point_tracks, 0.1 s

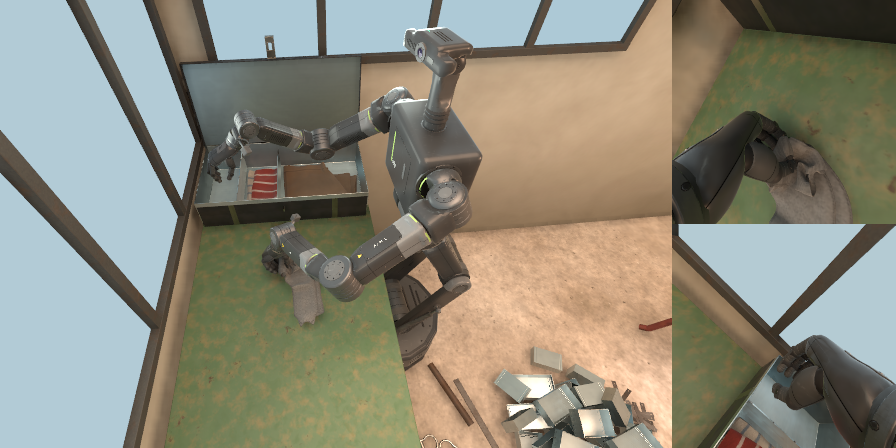R -396 -164 1267, -7 65 76, -95 19 -25, 17, tips 15 31 124, 21 63 125, 4 63 125, -13 63 122, -27 65 110. L -196 151 1323, 29 69 66, 88 7 -47, 14, tips 15 -30 125, 21 -65 125, 4 -54 127, -12 -51 122, -28 -52 110. Base. Camera 1933, 0 -64 -77
0: (217.0, 149.4, 1.176)
1: (228.5, 176.0, 1.271)
2: (217.7, 177.6, 1.262)
3: (0.015, 0.031, 0.124)
4: (0.021, 0.063, 0.125)
5: (0.004, 0.063, 0.125)
6: (-0.013, 0.063, 0.122)
7: (-0.027, 0.065, 0.110)
10: (268.6, 242.5, 1.244)
11: (285.9, 264.3, 1.315)
12: (278.3, 263.1, 1.331)
13: (0.015, -0.030, 0.125)
14: (0.021, -0.065, 0.125)
15: (0.004, -0.054, 0.127)
16: (-0.012, -0.051, 0.122)
17: (-0.028, -0.052, 0.110)
base: (0.000, 0.000, 0.000)

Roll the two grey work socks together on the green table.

0: (216.9, 149.4, 1.176)
1: (228.5, 176.0, 1.272)
2: (217.6, 177.6, 1.262)
5: (0.004, 0.064, 0.125)
7: (-0.027, 0.066, 0.110)
10: (269.3, 243.6, 1.249)
11: (285.4, 265.3, 1.321)
12: (281.1, 264.7, 1.331)
13: (0.015, -0.038, 0.124)
14: (0.021, -0.061, 0.125)
15: (0.004, -0.047, 0.126)
16: (-0.012, -0.047, 0.121)
17: (-0.028, -0.050, 0.109)
